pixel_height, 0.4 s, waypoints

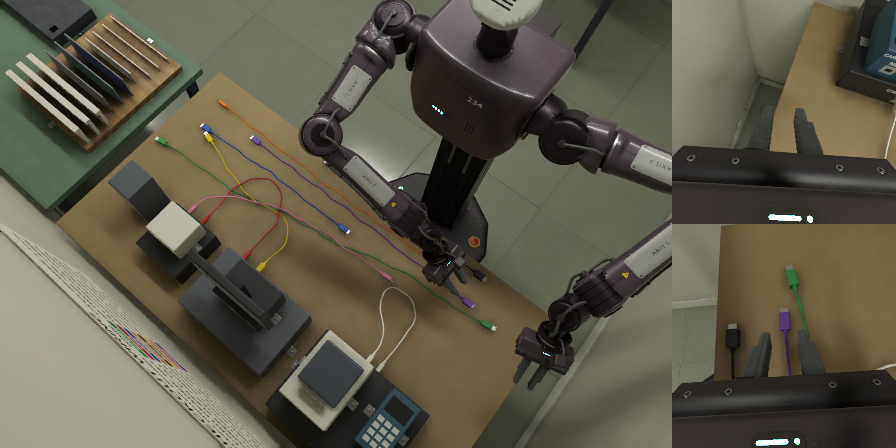R 307 1403 359, 50 75 -42, -65 0 -76, 29. L 405 1254 102, -27 76 -59, -90 0 43, 23. Base. Camera 1475, -1 93 36, 100 1 0

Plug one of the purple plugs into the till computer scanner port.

R466299025501500502500 L524380220 B500500500
